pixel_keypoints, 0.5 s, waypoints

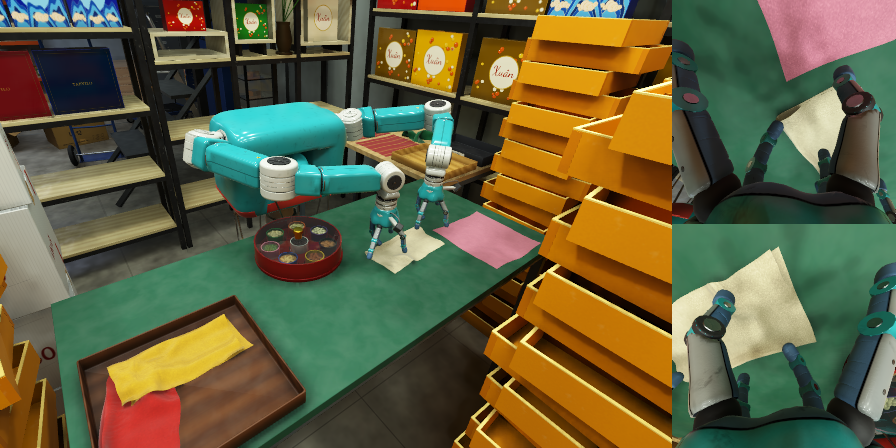R 137 56 1067, -2 85 53, -88 -26 39, 63, tips 0 -70 123, 97 0 108, 0 7 123, -76 0 122. L 303 -23 1201, -4 85 53, 82 33 -47, 67, tips 0 71 123, 96 0 108, 0 -10 123, -75 0 122. Base. Camera 648, 4 -85 -52

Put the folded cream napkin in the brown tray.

R548474495557530502533524489t500536501i500500501m500528500r480500488 L598439499604492506581484493t500474501i500500500m500478500r479500487 B500500500
